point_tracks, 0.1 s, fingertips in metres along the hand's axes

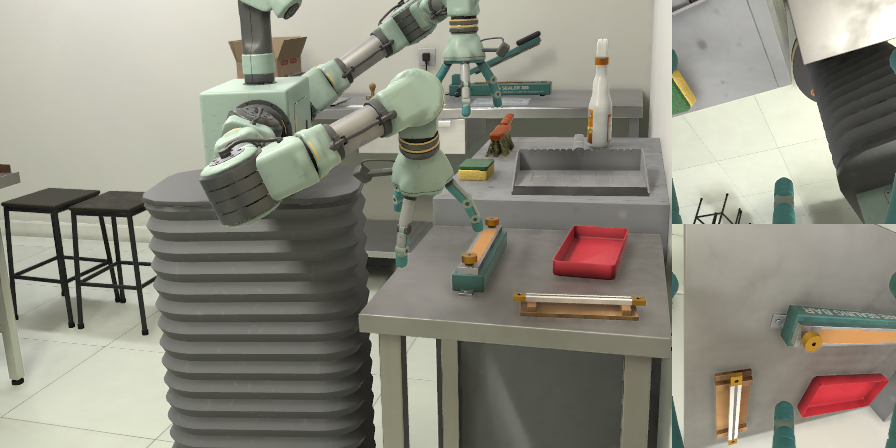R 143 7 1312, 12 79 60, 52 -57 64, 142, tips 0 -82 147, 71 41 147, -71 41 147. L 273 -252 1744, 5 96 26, -11 27 -96, 142, tips 0 82 147, 71 -41 147, -71 -41 147. Base. Camera 483, -5 -96 -26
0: (419.9, 164.8, 1.240)
1: (400.9, 257.6, 1.260)
2: (446.5, 199.6, 1.364)
3 thumb: (0.000, -0.082, 0.147)
4 index: (0.071, 0.041, 0.147)
5 middle: (-0.071, 0.041, 0.147)
10: (463.1, 46.4, 1.712)
11: (465.1, 109.2, 1.666)
12: (462.3, 99.4, 1.821)
13 thumb: (0.000, 0.082, 0.147)
14 index: (0.071, -0.041, 0.147)
15 middle: (-0.071, -0.041, 0.147)
base: (0.000, 0.000, 0.000)

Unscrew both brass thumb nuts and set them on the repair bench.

0: (433.5, 160.0, 1.268)
1: (415.7, 251.9, 1.277)
2: (452.4, 198.4, 1.393)
10: (463.2, 46.5, 1.713)
11: (465.3, 109.2, 1.666)
12: (462.6, 99.6, 1.821)
